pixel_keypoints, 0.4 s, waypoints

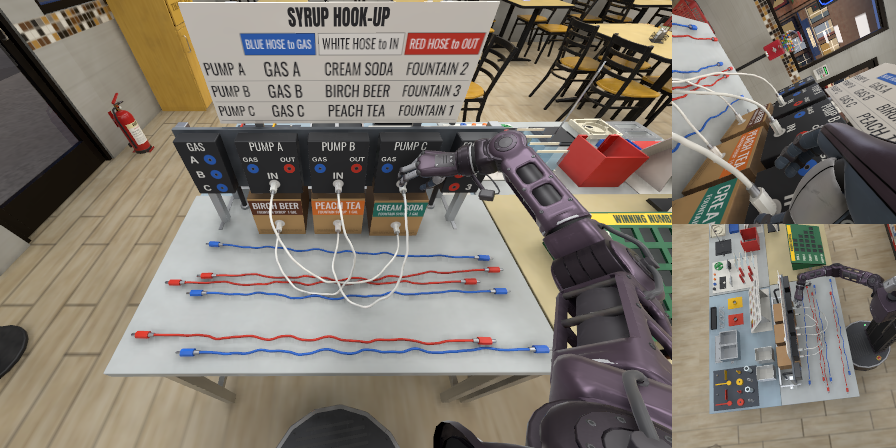R 191 -99 634, -27 29 92, -95 -22 -21, 43, tips 13 11 104, 20 67 105, 5 67 105, -8 34 56, -18 33 49. Base. Head -9 49. Camera 661, 0 -66 -75

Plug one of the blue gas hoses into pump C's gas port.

R606401459605454446576438491t500499500i500501500m500500500r500500500l500500500 B500500500 E500500
